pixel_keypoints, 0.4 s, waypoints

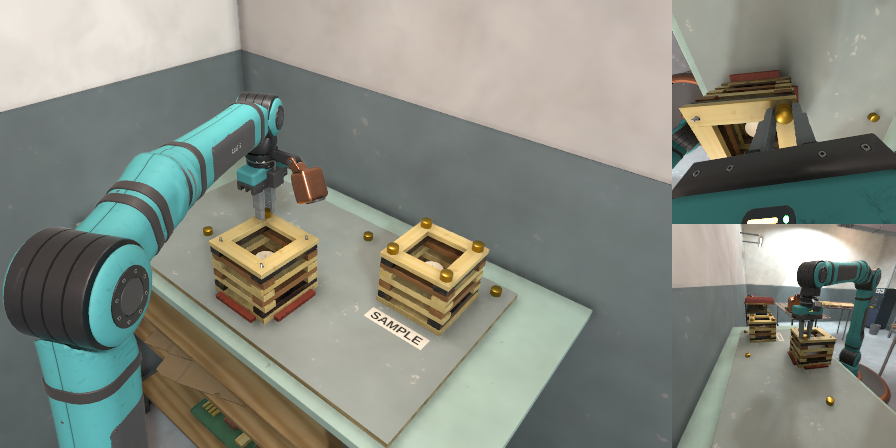R -156 -30 1145, -2 82 57, 55 -46 70, 24. Base. Camera 789, 2 -82 -57

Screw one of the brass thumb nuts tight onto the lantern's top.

R426406500424478512434478487 B500500500
